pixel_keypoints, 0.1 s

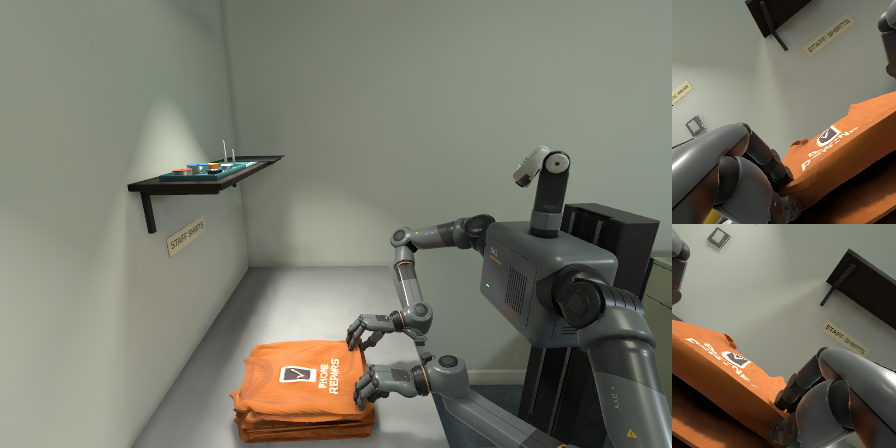R 56 369 940, -63 77 14, -77 -59 -22, 4, tips 17 35 124, 24 55 126, 6 56 126, -13 51 122. L 63 424 767, -63 73 26, 78 59 22, 3, tips 17 -34 123, 24 -54 125, 6 -53 126, -13 -48 121. Base. Camera 722, -2 -96 -29

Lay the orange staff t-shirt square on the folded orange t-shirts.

R545640501521684500517681502t504531487i499482492m500489495r500494497 L559712502529760501524755503t503472488i499518492m500511494r500501500 B500500500
